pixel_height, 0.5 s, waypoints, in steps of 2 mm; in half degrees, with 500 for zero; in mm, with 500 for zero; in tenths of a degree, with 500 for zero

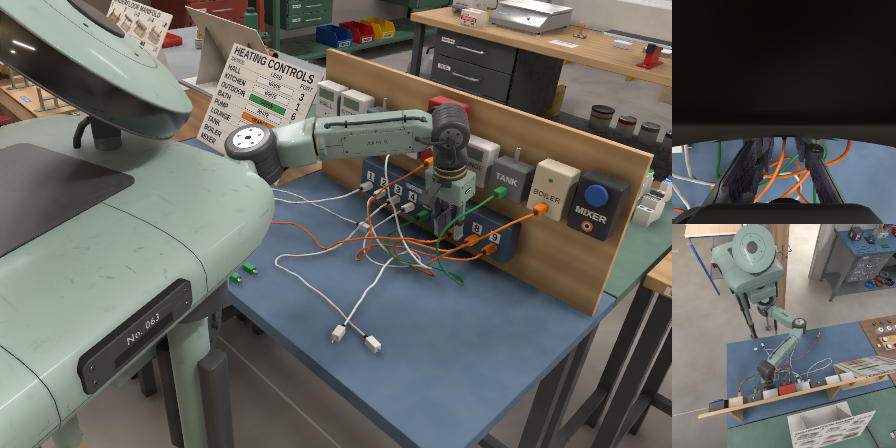R 272 621 1014, 19 97 18, 69 0 -72, 26. Base. Camera 1558, 3 52 85, 100 -5 0

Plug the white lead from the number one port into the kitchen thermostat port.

R429188522499507501500
